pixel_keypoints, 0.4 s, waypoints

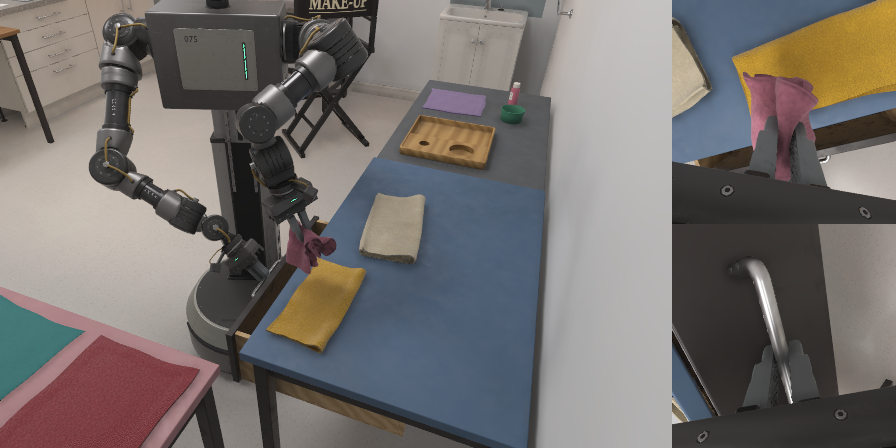R -191 159 1371, 68 71 17, -63 46 62, 12. L -74 22 1132, 29 77 57, -78 53 -33, 13. Base. Camera 1668, 2 -81 -59

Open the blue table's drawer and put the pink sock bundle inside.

R351517533384558536380563530 L427418594437479596444470596 B500500500
